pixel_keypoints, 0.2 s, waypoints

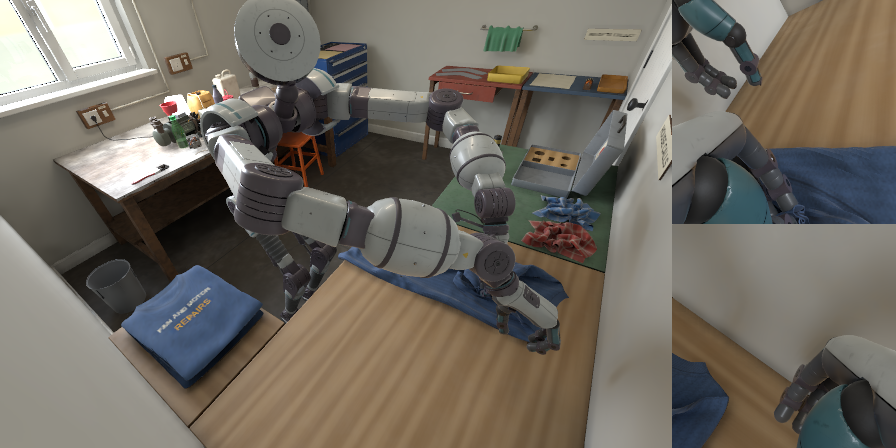R 426 255 732, 8 77 63, 84 28 -45, 40, tips 21 28 153, 30 88 155, 6 89 155. L 437 188 920, 7 77 63, -5 -63 78, 0, tips 21 -50 151, 30 -70 153, 6 -70 153. Base. Camera 797, -8 -77 -63

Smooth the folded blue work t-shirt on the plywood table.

R697615501667654501695671501t500501500i500500500m500499500 L657555500646593500649602500t501494498i500505498m500501500 B500500500
